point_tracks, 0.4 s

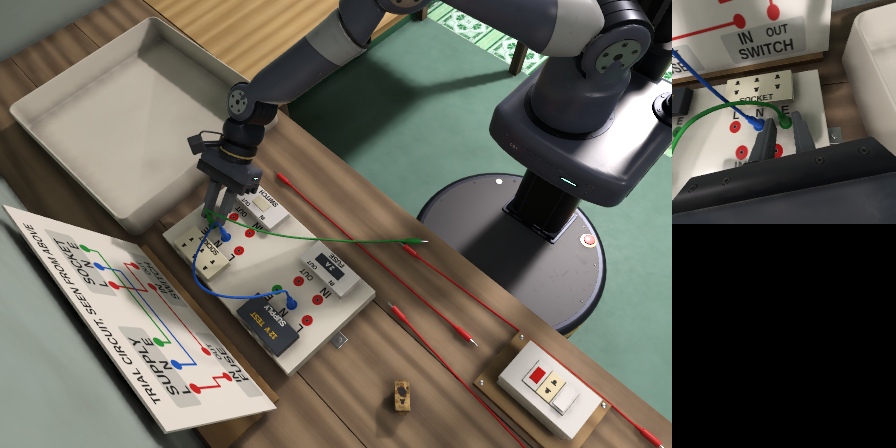R -230 -16 962, -38 86 34, -81 -49 34, 23. Camera 853, -6 -51 -86
0: (233.1, 156.9, 0.921)
1: (221.6, 220.0, 0.954)
2: (205.0, 208.9, 0.969)

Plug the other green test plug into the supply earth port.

0: (241.6, 135.2, 0.908)
1: (230.3, 199.8, 0.943)
2: (213.5, 188.9, 0.958)
